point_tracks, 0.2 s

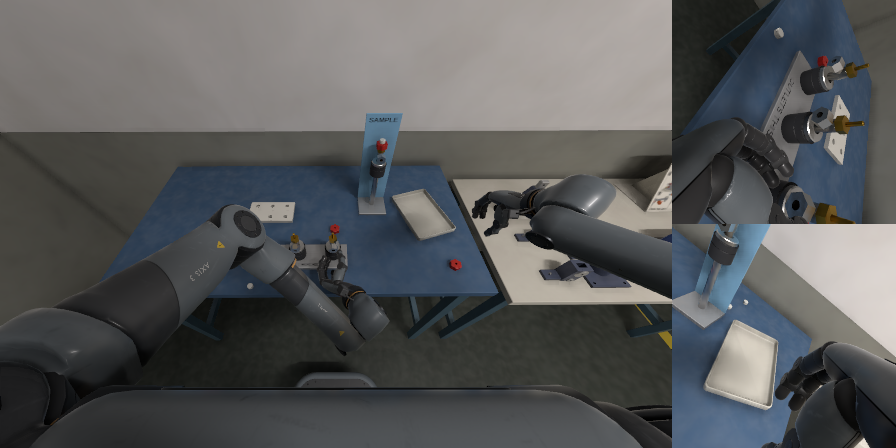R 400 -4 605, -1 62 79, 0 -79 62, 43, tips 16 17 123, 26 77 124, 6 76 124, -13 40 67. L -10 104 687, -1 -78 62, 72 -43 -54, 39, tips 17 -19 123, 26 -75 125, 6 -75 124, -13 -40 66. Base. Head 0 52. Camera 697, 0 -62 -79
0: (510.8, 189.0, 0.511)
1: (488.0, 231.1, 0.586)
2: (478.6, 212.9, 0.624)
3: (0.016, 0.017, 0.123)
4: (0.026, 0.077, 0.124)
5: (0.006, 0.076, 0.124)
6: (-0.013, 0.040, 0.067)
10: (331.7, 295.3, 0.612)
11: (338.8, 253.3, 0.671)
12: (324.9, 260.1, 0.703)
13: (0.017, -0.019, 0.123)
14: (0.026, -0.075, 0.125)
15: (0.006, -0.075, 0.124)
16: (-0.013, -0.040, 0.066)
base: (0.000, 0.000, 0.000)
head: (0.000, 0.907)

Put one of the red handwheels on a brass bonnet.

0: (509.2, 193.1, 0.517)
1: (486.4, 234.7, 0.591)
2: (477.9, 215.6, 0.632)
3: (0.016, 0.014, 0.123)
4: (0.026, 0.080, 0.124)
5: (0.006, 0.079, 0.124)
6: (-0.013, 0.040, 0.066)
10: (330.7, 296.1, 0.612)
11: (338.4, 254.1, 0.671)
12: (324.3, 260.7, 0.702)
14: (0.026, -0.074, 0.124)
